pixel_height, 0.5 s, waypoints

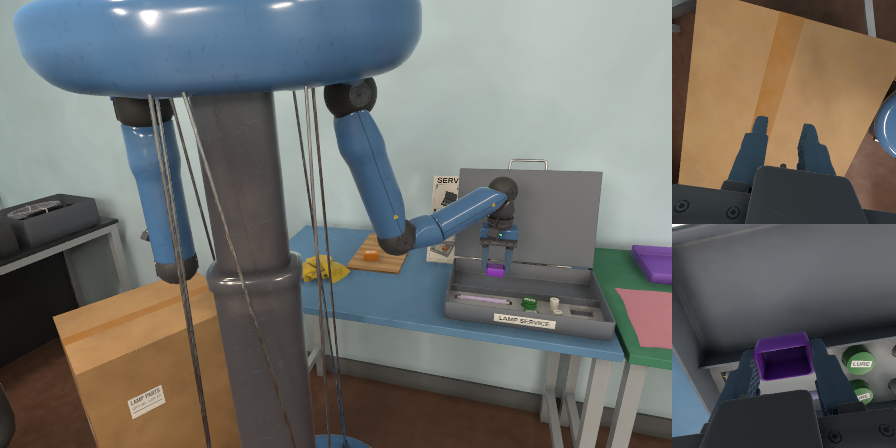R 422 556 1073, -1 100 0, 94 1 -34, 49. L -549 549 1257, -11 95 29, 69 28 -66, 31. Base. Camera 647, -2 35 94, 100 6 0

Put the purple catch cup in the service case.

R544276090500500499495 L177253098 B501500500
